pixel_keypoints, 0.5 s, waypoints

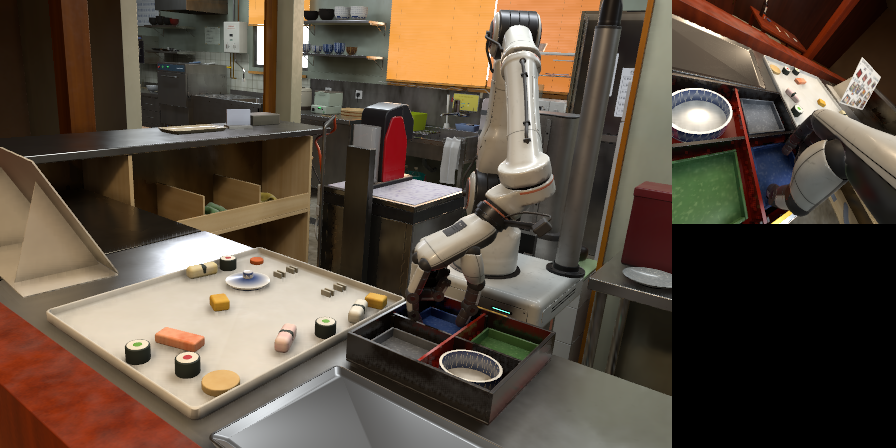R 188 170 1020, -5 96 29, -99 -2 -11, 38, tips 21 26 176, 21 108 178, 9 62 105, -14 57 94, -30 55 85. Base. Camera 1407, 5 -96 -28

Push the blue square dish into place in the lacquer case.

R608548503622640503580639501t500485501i500513500m500500500r500500500l500500500 B500500500
